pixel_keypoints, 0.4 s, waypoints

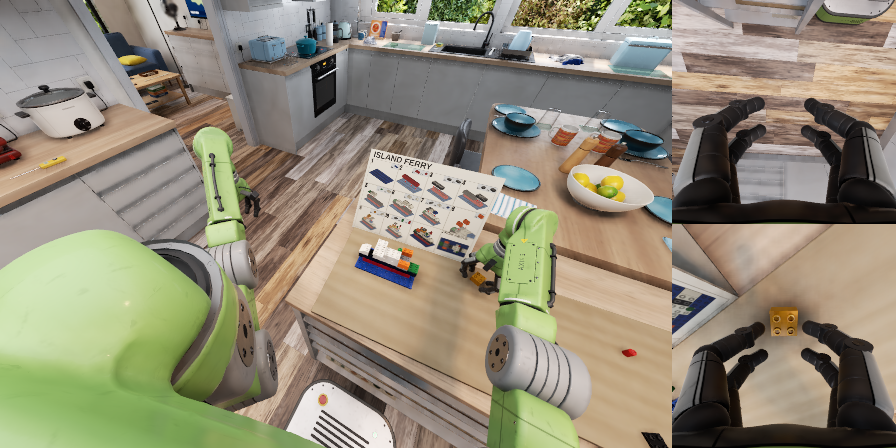R 439 169 695, -1 66 75, 56 62 -54, 41, tips 18 -28 146, 18 28 147, -18 29 147, -18 -28 147. L -295 -19 726, 0 66 75, -42 68 -60, 43, tips 18 30 146, 18 -29 146, -18 -30 146, -18 30 147. Base. Camera 677, 0 -66 -75

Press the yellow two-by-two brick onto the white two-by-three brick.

R657551514632575504643589519t500509501i500491500m500491500r500509500 L396447500401502495416480504t500500500i500500500m500501500r500501500 B500500500
